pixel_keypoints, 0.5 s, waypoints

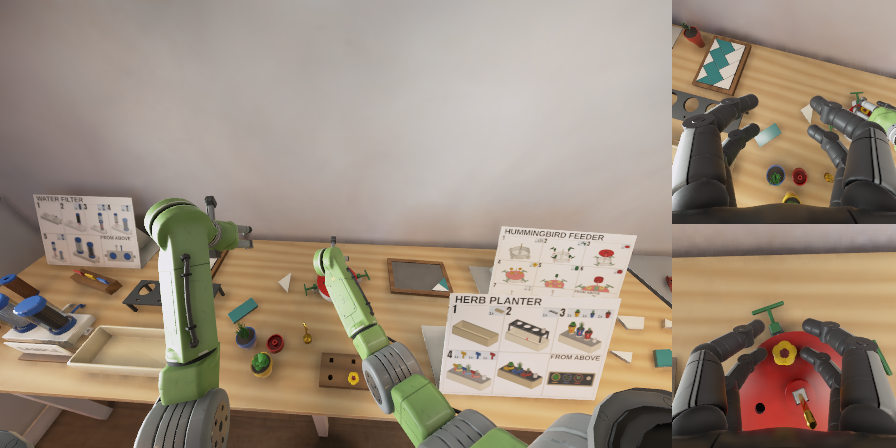R -9 156 893, 4 19 98, 100 3 -5, 38, tips 18 -27 147, 18 27 146, -18 27 148, -18 -28 149. L -284 48 614, -11 18 98, 98 -12 14, 54, tips 18 35 147, 18 -35 147, -18 -36 147, -18 36 147. Base. Camera 767, 0 -76 -65

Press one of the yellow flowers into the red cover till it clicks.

R503554490495554492513555491i500500500m500501498r500501497 L378516500412522501380527499t500500500i500500500m500499500r500501500 B500500500
